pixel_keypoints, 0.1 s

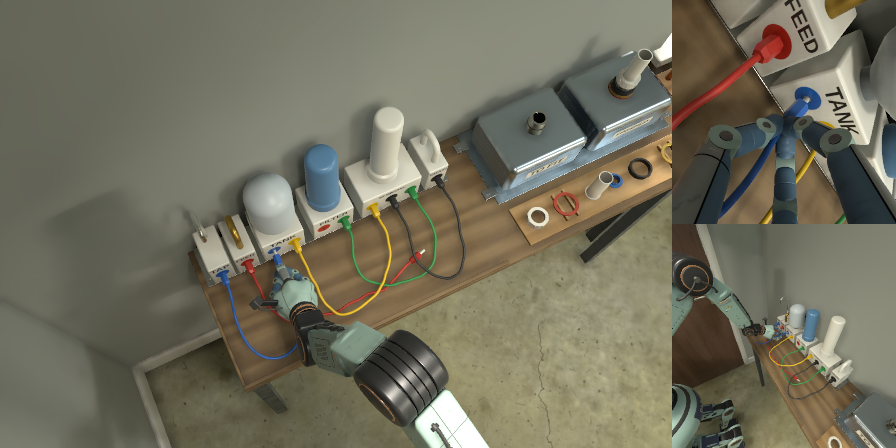R -120 108 1410, -35 -48 80, 66 -74 -15, 0, tips 0 -8 147, 3 3 147, -9 7 147. Base. Camera 1414, -1 -36 -93

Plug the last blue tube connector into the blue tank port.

R462618501442575500448565500t500511495i489493493m512491493 B500500500
